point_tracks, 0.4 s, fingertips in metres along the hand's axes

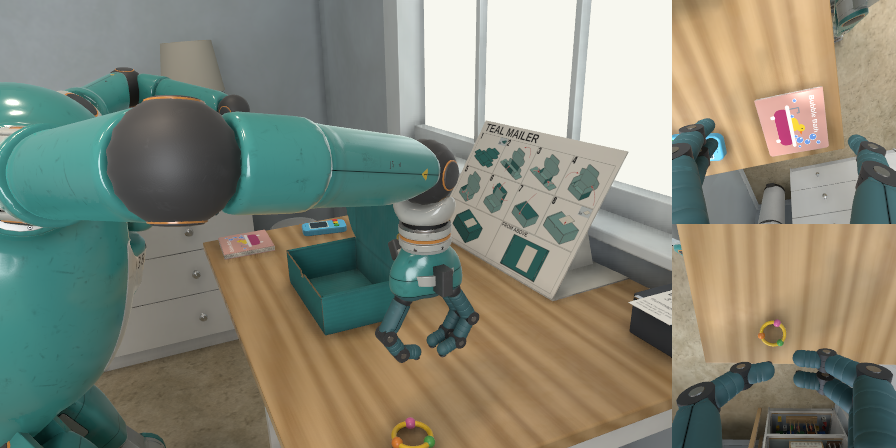R 113 162 692, 7 94 35, 91 -20 36, 17, tips 0 -18 130, 12 16 131, -12 16 131. L -214 -40 1349, 7 93 36, -100 9 -3, 126, tips 0 79 142, 12 -80 142, -12 -80 143. Base. Camera 524, -7 -94 -34
0: (424.4, 265.4, 0.651)
1: (412.8, 357.3, 0.686)
2: (438.3, 348.9, 0.699)
3 thumb: (0.000, -0.018, 0.130)
4 index: (0.012, 0.016, 0.131)
5 middle: (-0.012, 0.016, 0.131)
10: (239.9, 158.5, 1.306)
11: (216.5, 209.3, 1.347)
12: (276.8, 203.9, 1.351)
13 thumb: (0.000, 0.079, 0.142)
14 index: (0.012, -0.080, 0.142)
15 middle: (-0.012, -0.080, 0.143)
base: (0.000, 0.000, 0.000)

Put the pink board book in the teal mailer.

5 middle: (-0.012, 0.017, 0.131)
10: (233.5, 161.6, 1.334)
11: (210.0, 213.5, 1.357)
12: (268.8, 204.2, 1.395)
13 thumb: (0.000, 0.085, 0.140)
14 index: (0.012, -0.085, 0.141)
15 middle: (-0.012, -0.084, 0.141)
